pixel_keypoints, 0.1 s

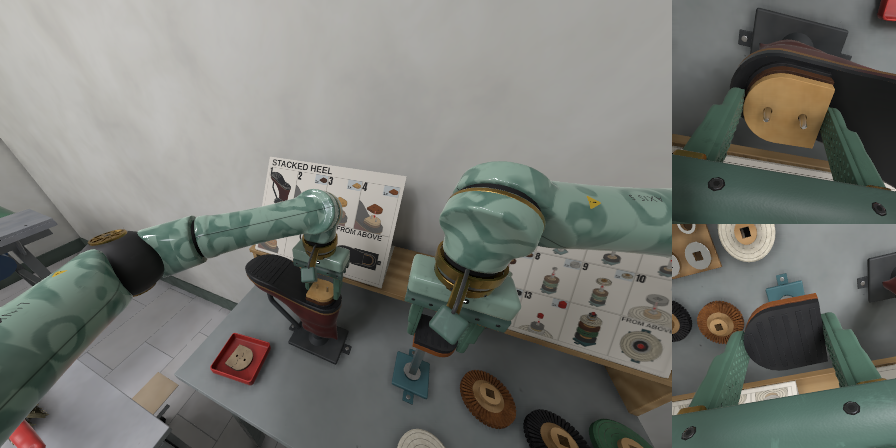R 148 160 329, 0 83 56, -92 -22 32, 57. L -31 150 523, 0 83 56, -92 -22 32, 61. Base. Head 3 34. Camera 645, 0 -83 -56

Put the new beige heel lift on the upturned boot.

R625576500621673507577650493 L484536500469585503503603497 B500500500
